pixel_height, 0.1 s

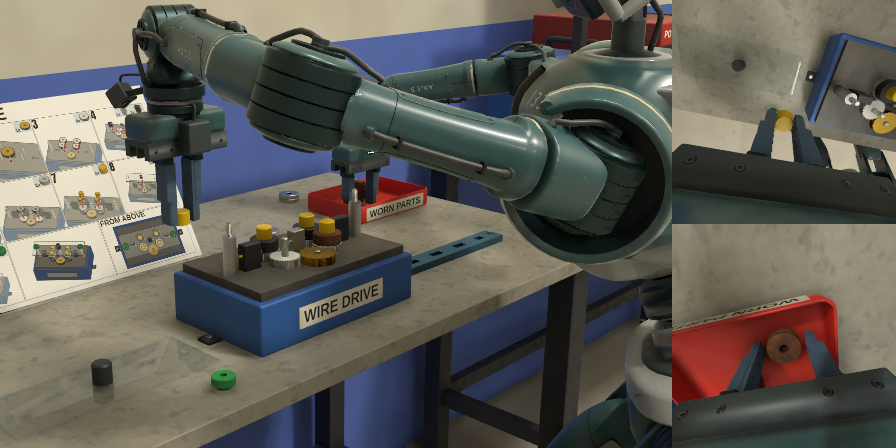R 45 496 1728, -2 100 0, -70 -1 -72, 50. L -183 320 1089, 0 100 -1, 70 0 71, 21. Base. Camera 514, 0 29 96, 100 0 0

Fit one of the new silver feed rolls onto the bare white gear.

R358200028500501500500 L180211194500500500488 B500500500
